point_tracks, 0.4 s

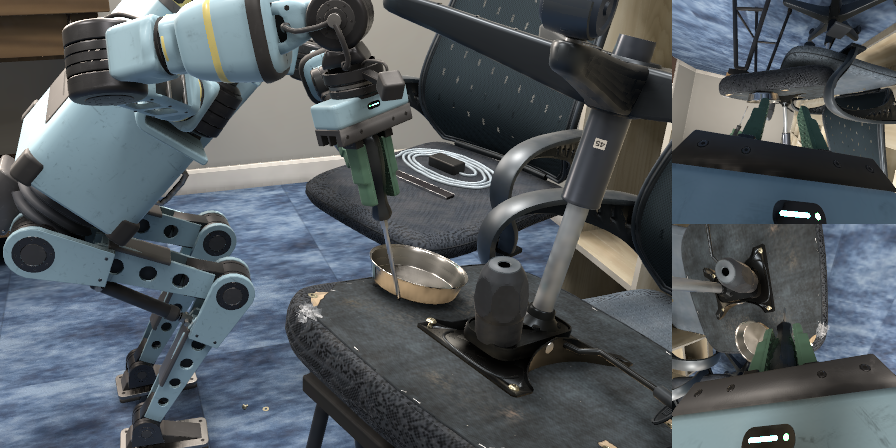R 52 -40 905, 23 92 31, -76 37 -54, 26. L 49 -124 1424, 28 81 -51, 94 -14 31, 40. Camera 1227, 1 -90 -44
0: (356.8, 92.5, 0.868)
1: (391.8, 183.2, 0.918)
2: (364.4, 196.1, 0.893)
10: (342.7, 111.2, 1.485)
11: (375.7, 156.0, 1.433)
12: (346.1, 159.5, 1.415)

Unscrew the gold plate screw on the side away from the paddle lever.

0: (286.4, 85.1, 0.907)
1: (338.8, 169.8, 0.919)
2: (324.4, 177.2, 0.917)
10: (342.7, 111.1, 1.485)
11: (375.8, 155.8, 1.434)
12: (346.2, 159.4, 1.415)
